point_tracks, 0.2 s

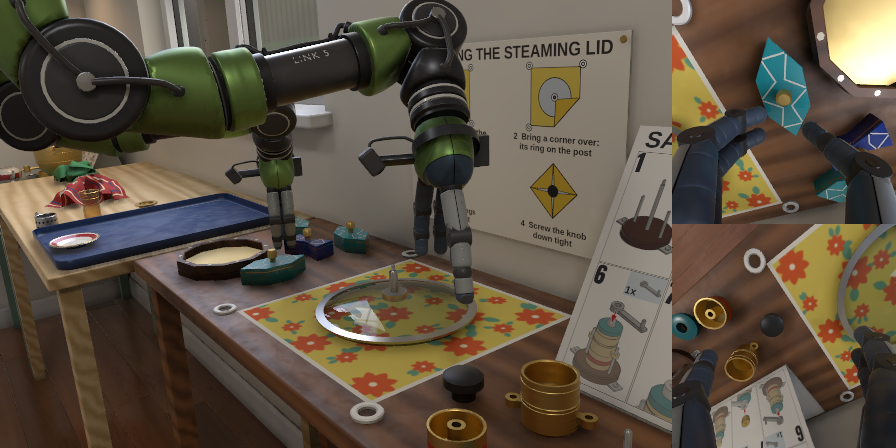R 116 41 660, 7 96 26, -7 -26 96, 126, tips 0 -75 146, 12 74 147, -12 74 147. L -90 19 1074, 8 96 26, -12 -25 96, 34, tips 0 26 145, 12 -25 147, -12 -25 147. Base. Camera 368, -7 -96 -26
0: (441.8, 149.2, 0.628)
1: (463.1, 286.4, 0.590)
2: (430.0, 241.8, 0.730)
3: (0.000, -0.075, 0.146)
4: (0.012, 0.074, 0.147)
5: (-0.012, 0.074, 0.147)
10: (275.5, 165.4, 1.043)
11: (281.9, 230.0, 1.100)
12: (283.1, 238.4, 1.048)
13: (0.000, 0.026, 0.145)
14: (0.012, -0.025, 0.147)
15: (-0.012, -0.025, 0.147)
base: (0.000, 0.000, 0.000)

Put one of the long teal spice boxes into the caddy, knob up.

0: (441.3, 149.0, 0.628)
1: (462.5, 286.2, 0.590)
2: (429.6, 241.7, 0.730)
10: (262.0, 166.6, 1.038)
11: (270.1, 231.3, 1.096)
12: (268.7, 240.1, 1.043)
13: (0.000, 0.027, 0.146)
base: (0.000, 0.000, -0.001)
